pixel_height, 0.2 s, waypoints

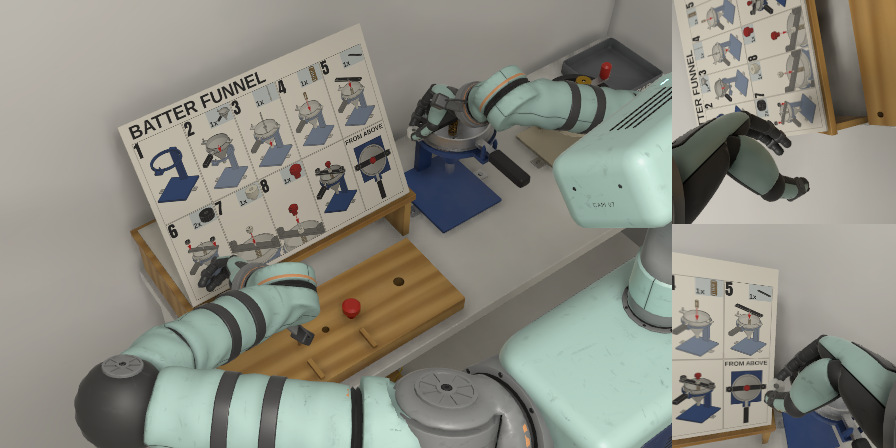R 111 950 1028, -55 83 -2, -4 0 100, 7, tips 13 25 104, 13 53 105, 6 37 53. L -191 1012 748, -71 71 -3, 4 0 -100, 40, tips 12 -13 104, 18 -66 106, 3 -65 105. Base. Camera 1230, -1 75 66, 100 1 0

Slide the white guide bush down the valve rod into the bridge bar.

R430101301500513500493t500507498i501493498m500500500 L208298218500500500501t500500500i500500500m500500500
